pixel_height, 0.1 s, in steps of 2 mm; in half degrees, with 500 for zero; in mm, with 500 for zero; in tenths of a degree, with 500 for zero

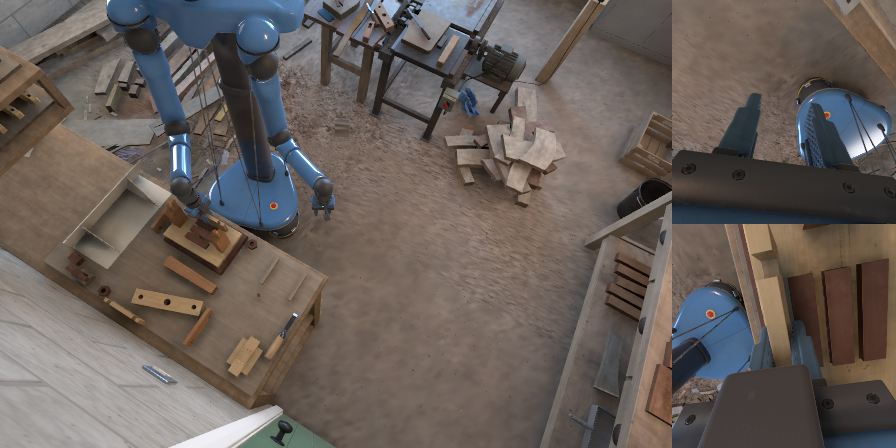R -456 1512 661, 23 97 -13, -49 0 -87, 18. L 21 1577 731, 0 100 -1, -100 0 -1, 45. Base. Camera 2443, 5 92 39, 100 -5 0

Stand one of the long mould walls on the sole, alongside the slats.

R207218465501501502482 L322211433 B500500500
